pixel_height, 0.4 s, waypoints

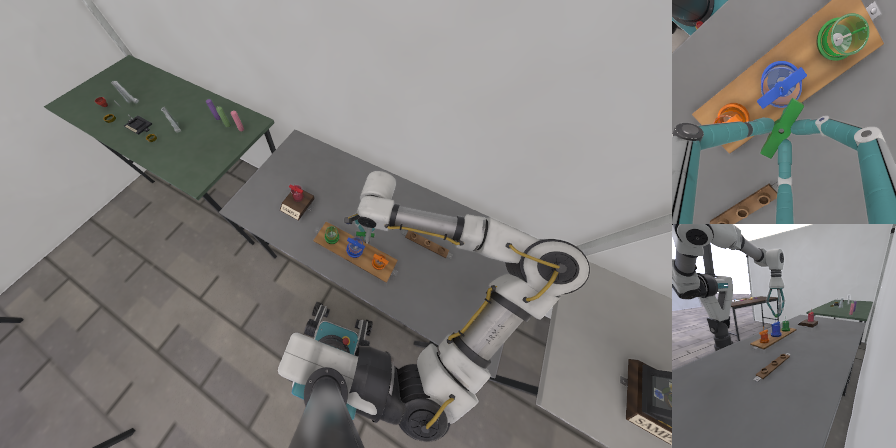R 110 782 325, 1 100 0, 13 0 99, 17, tips 0 -18 199, 11 8 199, -11 7 198. Base. Camera 942, 0 91 42, 100 0 0

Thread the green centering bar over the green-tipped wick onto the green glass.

R338223168501534501485t500504499i500497499m502496498 B500500500
